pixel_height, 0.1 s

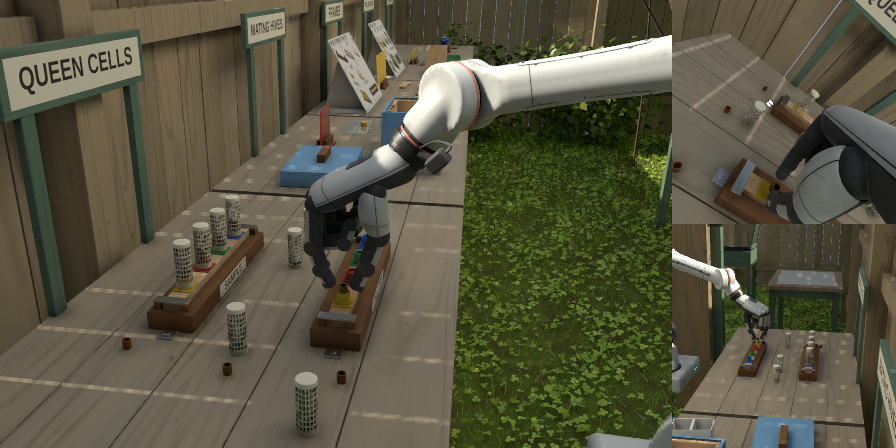R 8 388 810, -4 100 1, -98 -4 19, 6, tips 20 46 177, 22 85 178, 9 62 98, -13 58 86, -30 56 78. Camera 471, 0 36 93, 100 0 0

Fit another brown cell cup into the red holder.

R330269098500491500499t501501500i500501500m500499505r500498503l500499503
